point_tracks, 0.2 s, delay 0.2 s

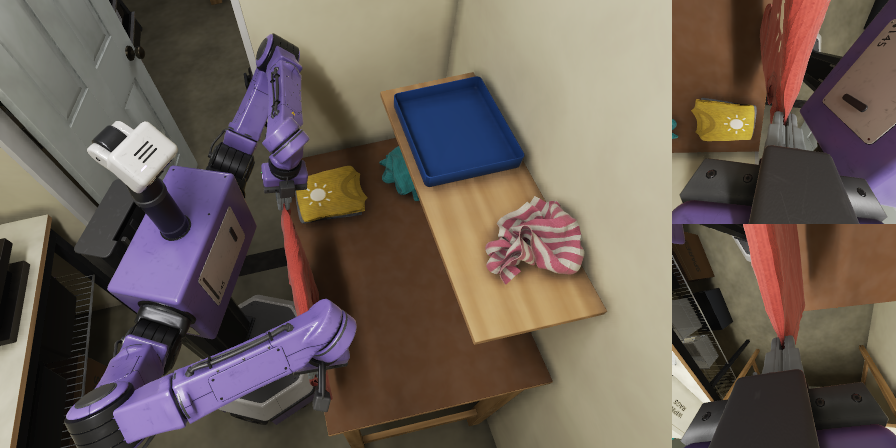R -41 278 858, -12 55 82, 97 -11 22, 5. L -125 -50 1066, -12 55 82, -97 11 -22, 5. Base. Camera 1223, -8 -52 -85
0: (319.6, 348.0, 0.759)
1: (307.3, 369.7, 0.855)
2: (319.9, 367.4, 0.860)
10: (283.8, 168.7, 0.967)
11: (277.2, 202.2, 1.063)
12: (287.6, 201.2, 1.069)
base: (0.000, 0.000, 0.000)

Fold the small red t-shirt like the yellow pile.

0: (293.8, 345.6, 0.722)
1: (280.1, 368.7, 0.816)
2: (294.5, 366.3, 0.823)
10: (262.6, 159.3, 0.930)
11: (254.3, 194.9, 1.024)
12: (266.0, 194.2, 1.031)
